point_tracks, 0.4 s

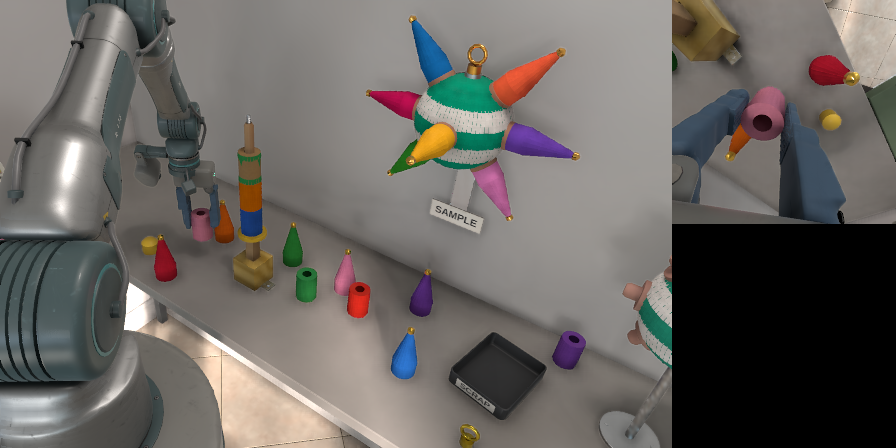R -330 -7 1181, -6 82 57, -100 -3 -6, 43. Base. Camera 799, 7 -82 -57
0: (185.2, 174.2, 1.113)
1: (204.7, 220.4, 1.183)
2: (176.6, 219.4, 1.179)
base: (0.000, 0.000, 0.000)

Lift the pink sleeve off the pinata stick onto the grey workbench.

0: (186.9, 196.1, 1.145)
1: (205.0, 239.6, 1.216)
2: (179.1, 238.8, 1.212)
